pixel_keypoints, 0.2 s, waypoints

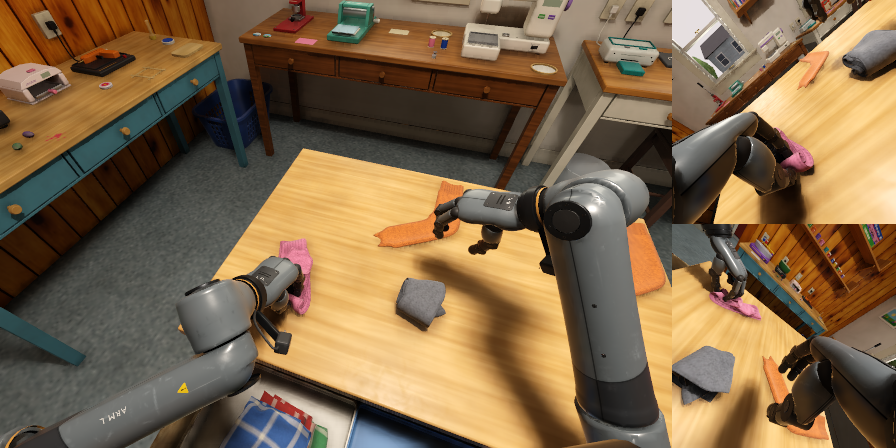R 222 27 568, -3 50 86, -80 -53 28, 45, tips 17 16 123, 26 78 124, 6 77 125, -13 40 66. L -87 139 599, 6 55 84, -37 79 -49, 13, tips 17 -30 124, 25 -60 125, 6 -61 125, -13 -40 67. Base. Head -7 49. Camera 679, 0 -66 -75

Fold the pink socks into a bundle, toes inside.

R651465499639537498604505500t500500500i500500501m500500500r500500500 L440566504452613509457599498t500492500i499509499m500508500r500501500 B500500500
